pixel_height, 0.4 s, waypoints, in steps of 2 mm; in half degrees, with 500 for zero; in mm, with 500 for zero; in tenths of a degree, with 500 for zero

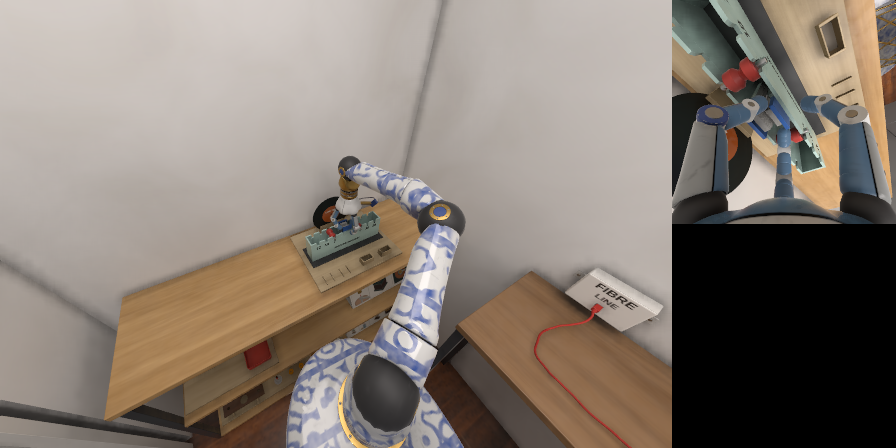R 46 600 629, 1 100 0, -51 0 -86, 44, tips 0 -30 147, 26 15 146, -26 15 146. Base. Camera 1532, 0 68 73, 100 0 0

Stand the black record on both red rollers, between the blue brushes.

R333215487514500475487t500507500i494497500m506497500 B500500500
